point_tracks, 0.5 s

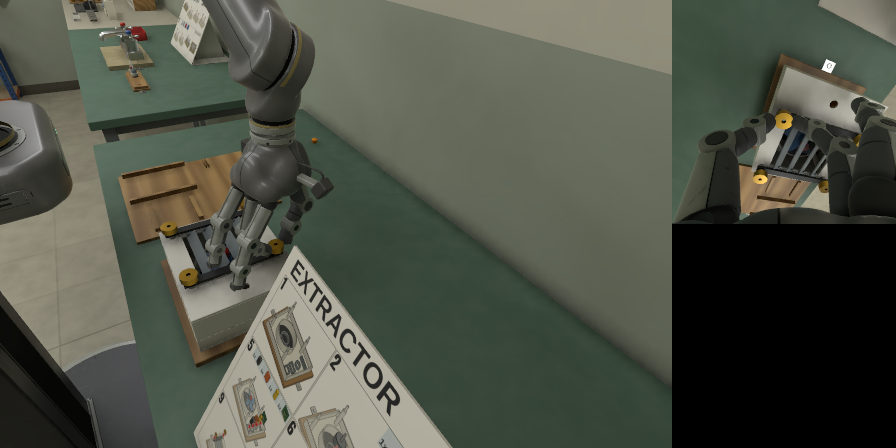R -99 25 594, -8 80 60, -66 41 -63, 21, tips 0 -23 175, 30 96 176, 0 20 178, -30 94 176. Base. Camera 511, 5 -78 -63
0: (272.8, 173.5, 0.523)
1: (283.6, 233.1, 0.607)
2: (264.5, 243.9, 0.582)
3: (0.000, -0.023, 0.175)
4: (0.030, 0.096, 0.176)
5: (0.000, 0.020, 0.178)
6: (-0.030, 0.094, 0.176)
base: (0.000, 0.000, 0.000)

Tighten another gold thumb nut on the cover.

0: (274.6, 175.0, 0.520)
1: (283.2, 238.8, 0.595)
2: (267.0, 238.3, 0.593)
3: (0.000, -0.012, 0.171)
5: (0.000, 0.002, 0.170)
